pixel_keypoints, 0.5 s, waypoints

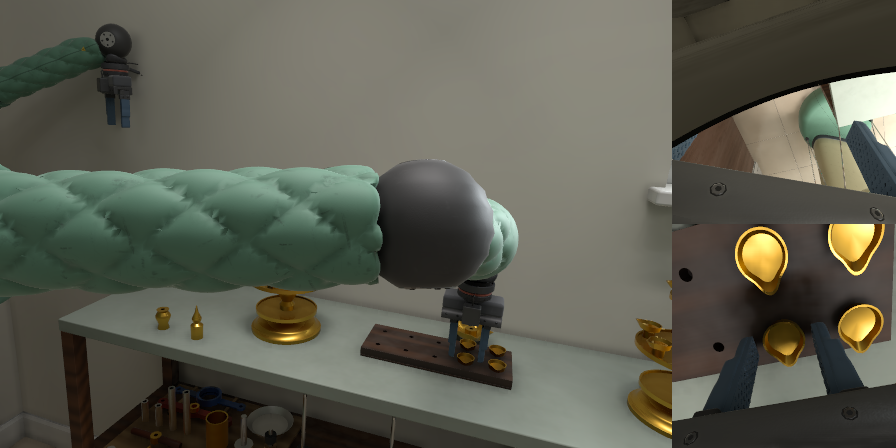R 260 255 919, -5 97 24, 94 13 -31, 45. L -601 -282 1273, -6 97 24, 66 22 -72, 110. Base. Camera 500, 6 -97 -24

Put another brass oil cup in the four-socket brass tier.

R635612502611690502644700502 L281279500 B500500500
